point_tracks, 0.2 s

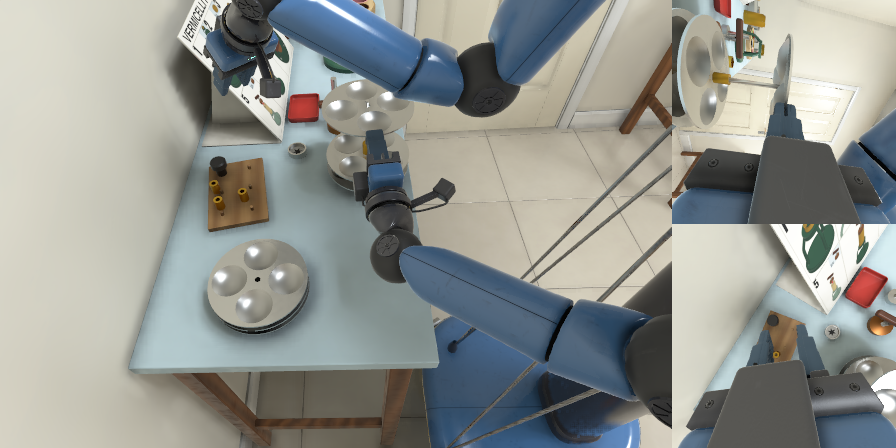R -176 -244 684, -38 19 91, 74 -53 42, 33. L 66 -142 679, -9 -84 54, -6 -54 -84, 3. Base. Camera 1442, -6 -61 -79
0: (243.1, 36.2, 0.576)
1: (217.7, 85.3, 0.673)
2: (244.0, 73.6, 0.695)
10: (384.8, 195.6, 0.614)
11: (374.1, 133.8, 0.670)
12: (373.8, 143.4, 0.689)
base: (0.000, 0.000, 0.000)

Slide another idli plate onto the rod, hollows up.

0: (247.5, 62.1, 0.595)
1: (224.9, 108.6, 0.694)
2: (249.4, 95.1, 0.716)
10: (384.2, 205.1, 0.632)
11: (373.8, 144.6, 0.688)
12: (373.5, 152.6, 0.705)
